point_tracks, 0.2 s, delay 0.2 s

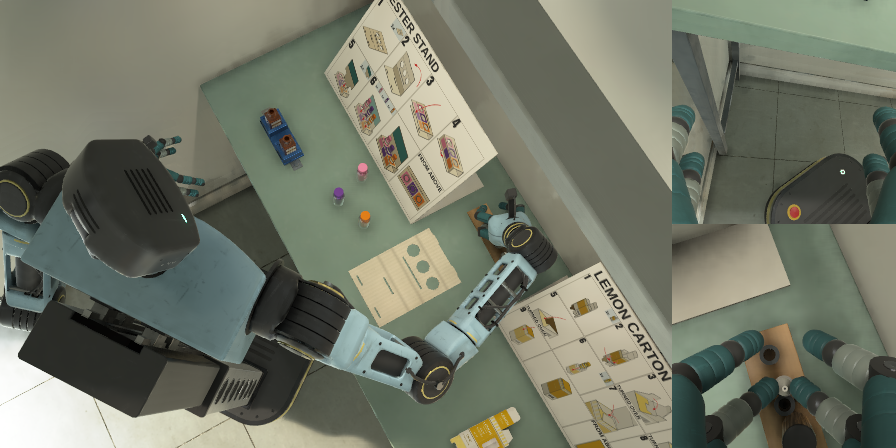R 344 -18 1370, -8 -30 95, 99 -15 4, 24, tips 19 -21 131, 19 20 131, -19 12 130, -19 -11 130. L -347 -132 1443, 72 -9 69, 49 77 -40, 112, tips 19 66 131, 19 -66 131, -19 -66 131, -19 66 131. Base. Camera 2177, 0 -24 -97
0: (512.7, 232.2, 1.256)
1: (483.4, 216.3, 1.369)
2: (503.5, 213.3, 1.371)
3: (0.019, -0.021, 0.131)
4: (0.019, 0.020, 0.131)
5: (-0.019, 0.012, 0.130)
6: (-0.019, -0.011, 0.130)
10: (134.3, 166.9, 1.360)
11: (195.0, 186.7, 1.416)
12: (172.3, 144.4, 1.469)
13: (0.019, 0.066, 0.131)
14: (0.019, -0.066, 0.131)
15: (-0.019, -0.066, 0.131)
16: (-0.019, 0.066, 0.131)
base: (0.000, 0.000, 0.000)

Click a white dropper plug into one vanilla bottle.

0: (526.9, 220.9, 1.166)
1: (494.3, 204.9, 1.279)
2: (515.6, 201.7, 1.281)
3: (0.019, -0.020, 0.131)
5: (-0.019, -0.003, 0.124)
6: (-0.019, 0.002, 0.124)
10: (134.2, 166.9, 1.360)
11: (195.0, 186.7, 1.416)
12: (172.3, 144.5, 1.469)
